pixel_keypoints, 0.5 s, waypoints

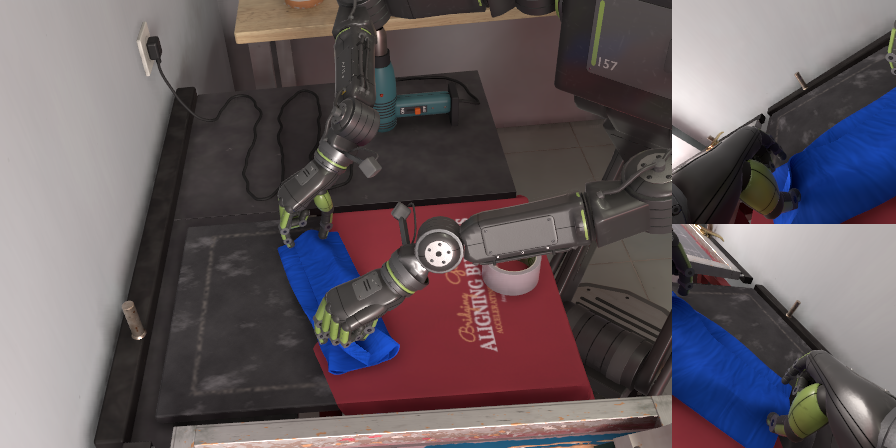R -52 22 1352, 3 81 59, -92 25 -29, 28, tips 15 17 124, 15 76 125, 7 44 74, -10 40 66, -22 39 60. L 10 169 1174, -15 74 65, 96 -5 28, 28, tips 15 -17 124, 15 -77 125, 6 -44 74, -10 -41 66, -21 -39 60. Camera 946, -8 -74 -66

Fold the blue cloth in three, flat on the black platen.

R466401481485482483456495482t500500500i499500500m500500500r500500499l500500500 L520607485503690480477689475t500500500i500499500m500500499r500501499l500500500
